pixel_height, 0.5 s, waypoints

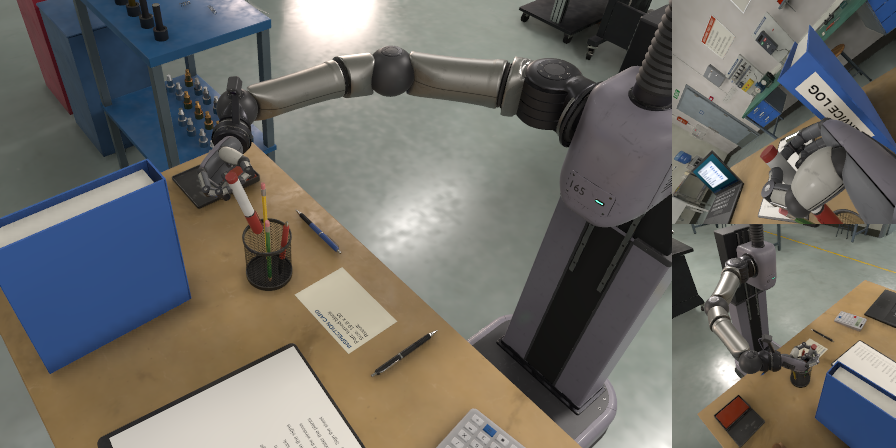R -127 623 680, 57 -5 -82, -78 26 -56, 5, tips 15 25 90, 15 49 92, 6 37 53, -9 36 48. Camera 844, 2 71 70, 100 -3 0

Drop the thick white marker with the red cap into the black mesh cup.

R242220152500500501495t501511495i503487492m500500500r500499501
